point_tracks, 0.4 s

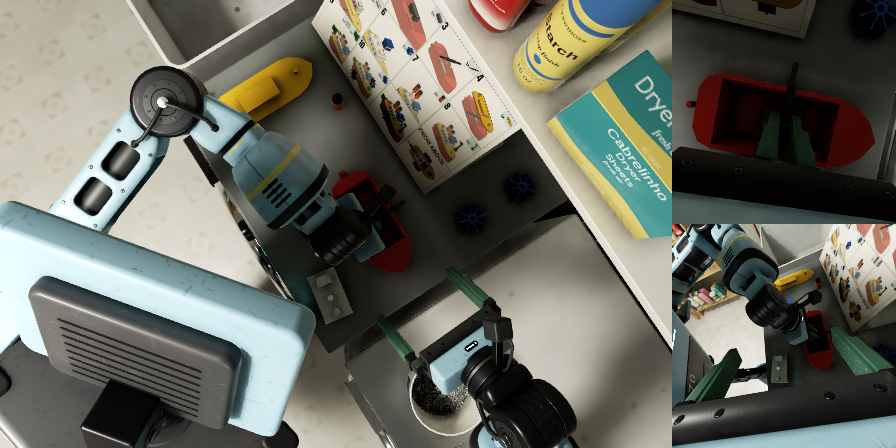R 116 105 745, -51 -56 65, 83 -52 21, 110. L 69 -7 1021, 32 -11 94, 51 86 -7, 12. Base. Camera 1069, 0 -8 -100
0: (478.4, 362.2, 0.668)
1: (380.9, 324.9, 0.732)
2: (455.9, 273.6, 0.759)
10: (353.1, 227.1, 0.908)
11: (375.4, 226.7, 1.020)
12: (366.8, 212.2, 1.023)
base: (0.000, 0.000, 0.000)

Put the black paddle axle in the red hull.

10: (348.8, 229.8, 0.917)
11: (373.4, 224.3, 1.026)
12: (368.0, 215.3, 1.028)
